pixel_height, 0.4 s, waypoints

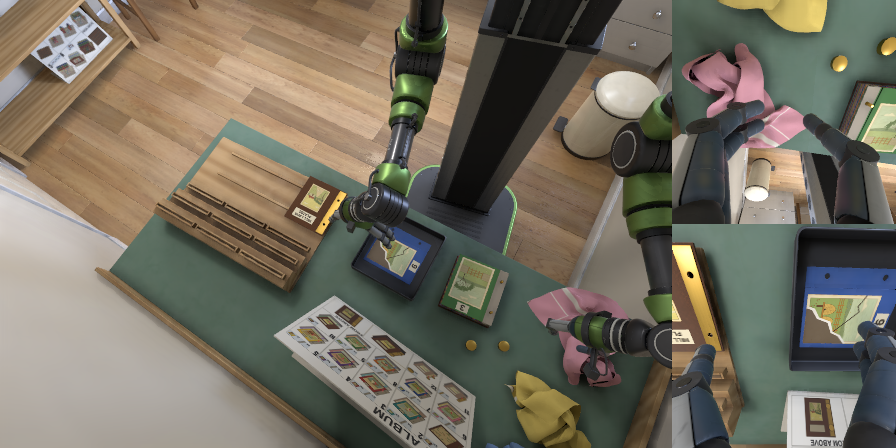R -44 928 331, 1 100 -1, 91 -2 -42, 126, tips 0 -85 140, 12 83 141, -12 83 141. L 404 896 54, -1 100 0, -90 -1 44, 42, tips 0 30 146, 12 -30 147, -12 -29 147. Base. Camera 1011, -11 93 35, 99 12 0

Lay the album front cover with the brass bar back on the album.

R312198068500511500500t500500500i500499500m500501499 L568336115500500500500t500500500i500501500m500501500 B500500500
